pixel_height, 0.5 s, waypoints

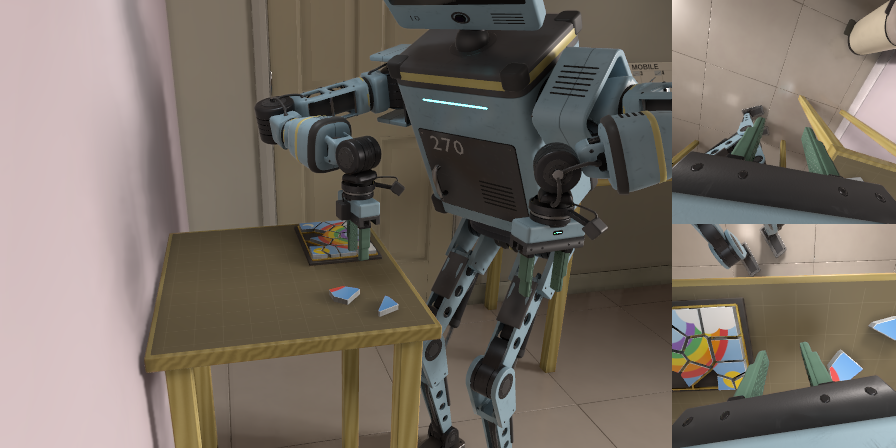R 44 487 1134, 0 100 0, 39 0 -92, 45. L 347 448 881, 0 100 0, -95 0 -30, 52. Base. Camera 542, 0 35 94, 100 1 0

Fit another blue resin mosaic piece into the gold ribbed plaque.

R382278047499421500500 L540285094500500500500 B500500500
